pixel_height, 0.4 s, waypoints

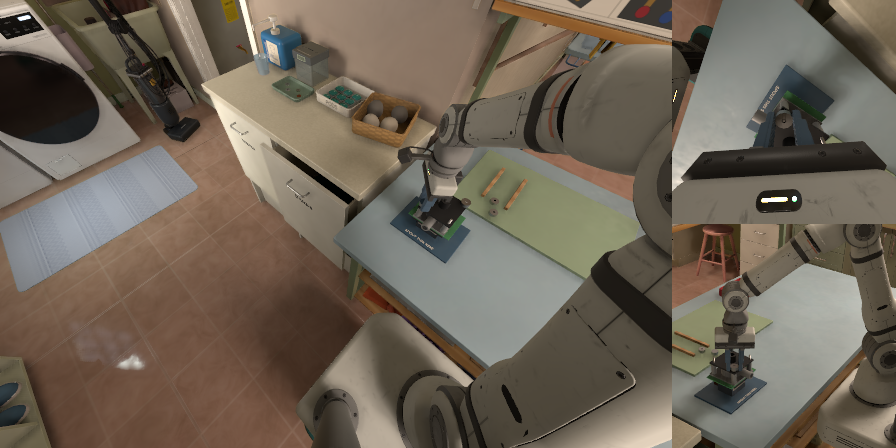R 228 496 376, 0 100 0, 7 0 100, 24. Base. Camera 626, 0 85 53, 100 0 0

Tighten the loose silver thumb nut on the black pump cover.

R423201130499612500496 B500500500
